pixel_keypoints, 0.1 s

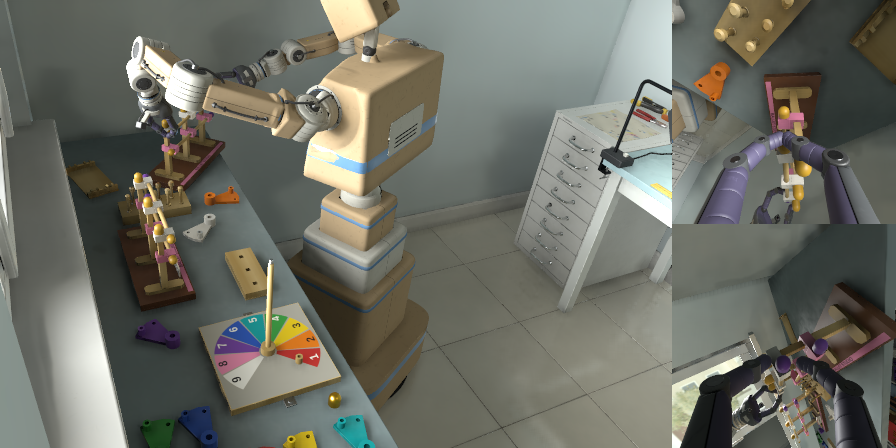R -397 -418 2012, -83 52 -20, 41 81 43, 28, tips 0 -23 146, 0 22 146. L -484 -257 1762, 3 51 86, -96 -22 17, 0, tips 0 4 144, 0 -5 146. Base. Camera 1051, 9 -81 -58

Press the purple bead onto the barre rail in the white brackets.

R410280504377298505382313503t500505500i500496500 L319322500t500483491i500528483 B500500500
